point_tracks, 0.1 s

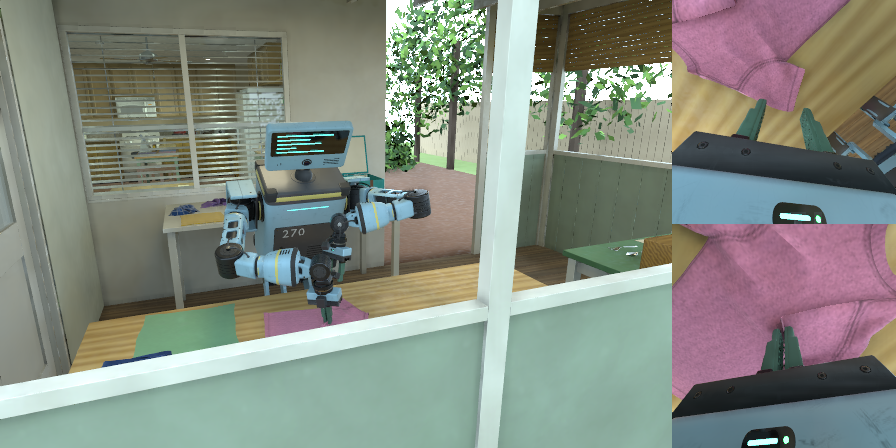R -28 333 1538, 11 92 38, 95 1 -30, 4. L -5 201 1693, -8 98 16, -71 -17 68, 49. Base. Camera 1547, -2 -96 -26
0: (322.8, 289.2, 1.492)
1: (323.6, 318.6, 1.541)
2: (330.2, 319.1, 1.534)
10: (336.2, 244.9, 1.674)
11: (327.5, 273.2, 1.717)
12: (340.2, 277.7, 1.670)
base: (0.000, 0.000, 0.000)

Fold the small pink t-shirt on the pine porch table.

0: (324.2, 287.4, 1.488)
1: (325.2, 316.9, 1.538)
2: (331.4, 317.5, 1.531)
10: (336.3, 244.8, 1.674)
11: (327.5, 273.2, 1.717)
12: (340.2, 277.7, 1.670)
